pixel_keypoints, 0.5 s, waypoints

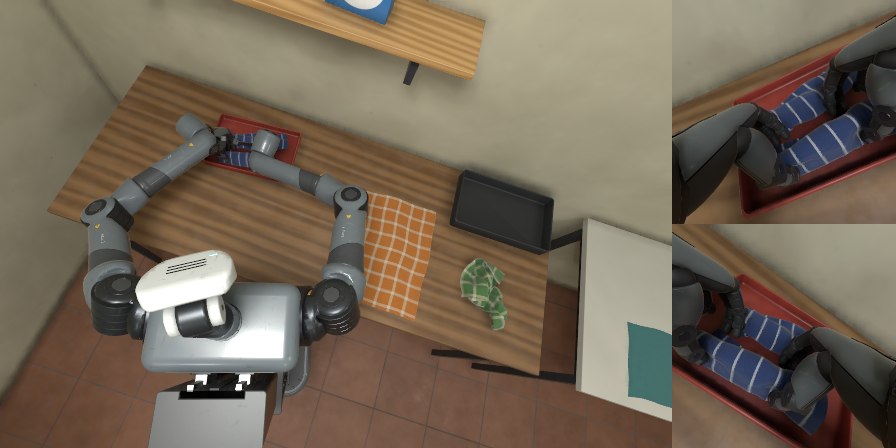R -287 -245 1241, -34 49 80, 10 -82 56, 44, tips 17 16 124, 26 77 124, 6 77 124, -13 40 67. L -396 -265 1234, 8 57 82, -11 82 -56, 44, tips 17 -17 124, 26 -77 125, 6 -78 124, -13 -40 67. Base. Camera 1146, 11 -33 -94

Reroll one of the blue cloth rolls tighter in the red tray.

R427367496420407505424390496t500500500i500500500m500499500r500500500 L380355496391398505395382497t500500500i500500500m500501500r500500499 B500500500
